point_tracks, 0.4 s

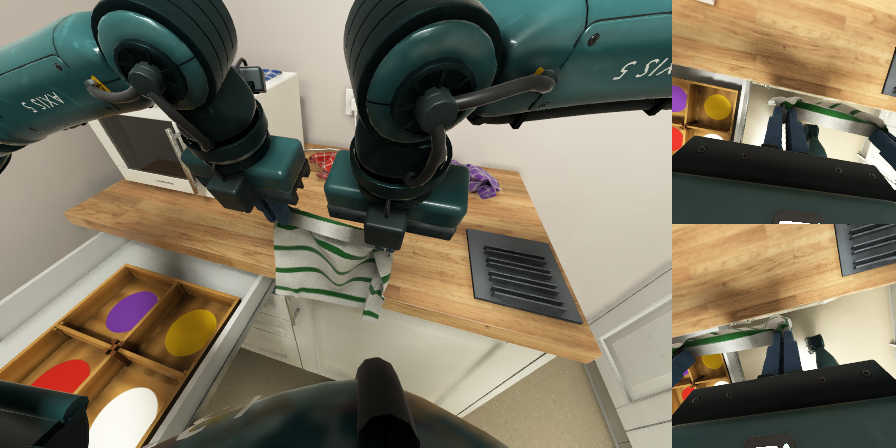R 62 20 304, 12 48 87, 95 20 -24, 3. L -79 -14 337, 10 47 87, 95 20 -22, 7. Base. Head 8 42. Camera 587, 0 -74 -67
0: (394.4, 175.6, 0.200)
1: (376.3, 237.3, 0.306)
2: (394.8, 241.3, 0.301)
10: (237.4, 146.8, 0.232)
11: (285.8, 214.4, 0.334)
12: (268.0, 210.5, 0.340)
base: (0.000, 0.000, 0.000)
head: (0.141, 0.735)

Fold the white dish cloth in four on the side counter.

0: (404.3, 219.1, 0.234)
1: (384.8, 266.8, 0.336)
2: (399.8, 270.3, 0.332)
10: (264.5, 188.6, 0.266)
11: (298.7, 242.9, 0.365)
12: (282.7, 239.0, 0.370)
head: (0.144, 0.733)
